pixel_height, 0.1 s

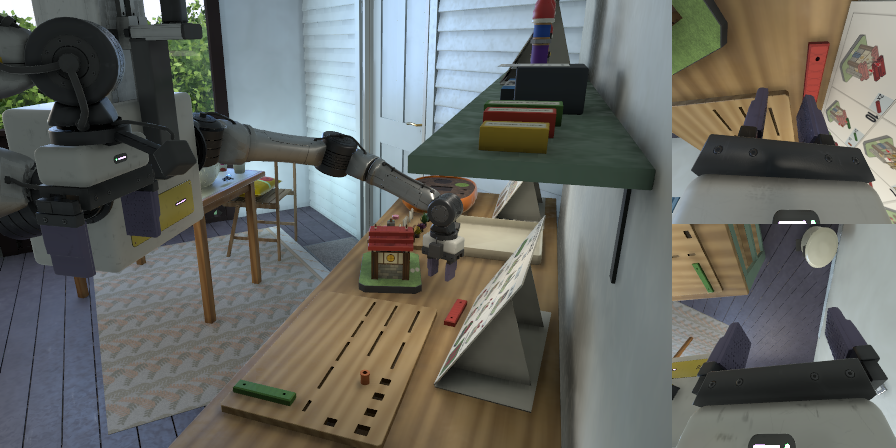R -229 189 488, 0 100 0, -27 0 -96, 94. L 264 589 1253, -1 100 0, 77 1 -64, 38. Base. Camera 690, -1 34 94, 100 2 0

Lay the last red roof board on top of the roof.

R110241501 L450284076499484499500 B500500500
